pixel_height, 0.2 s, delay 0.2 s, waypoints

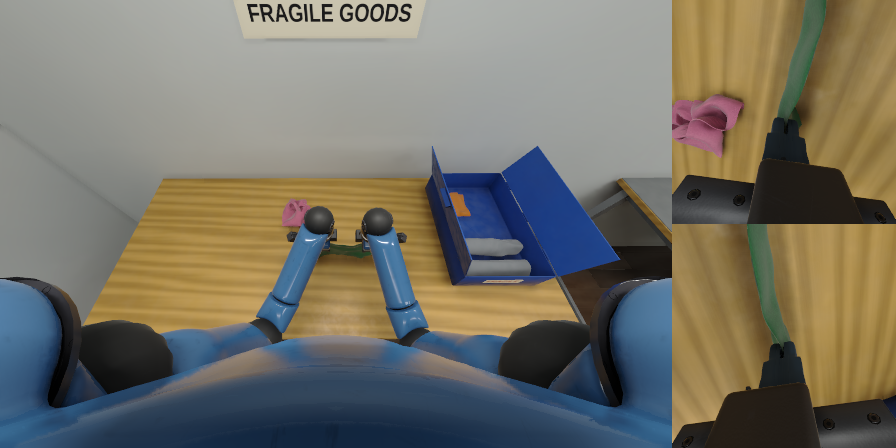R 106 701 357, 0 98 22, 0 -22 98, 2. L -43 699 358, 0 98 21, 0 21 -98, 2. Base. Head 0 58. Camera 830, 0 85 53, 100 0 0

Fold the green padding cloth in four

R365255107502500500498 L323255108502500500498 B500500500
